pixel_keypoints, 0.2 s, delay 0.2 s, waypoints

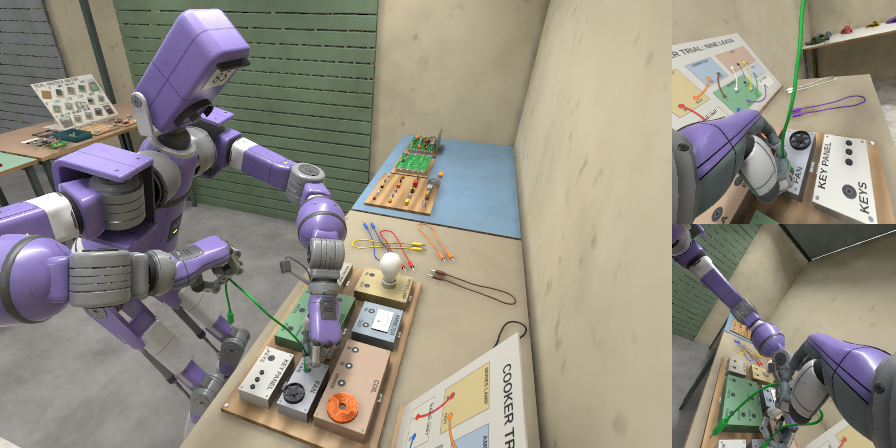R -186 98 678, 33 57 75, 61 -74 29, 0, tips 18 39 107, 19 52 109, 6 45 64, -10 43 57. L -59 281 777, -30 89 35, -33 -44 84, 0, tips 18 -36 105, 19 -53 108, 6 -44 63, -10 -42 56. Base. Camera 694, 1 -86 -50

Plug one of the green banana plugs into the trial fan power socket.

R354528499391588499399575499t500505497i502495496m500499500r500500500 L486645517468707517471718518t501490496i502511494m500500500r500500501 B500500500
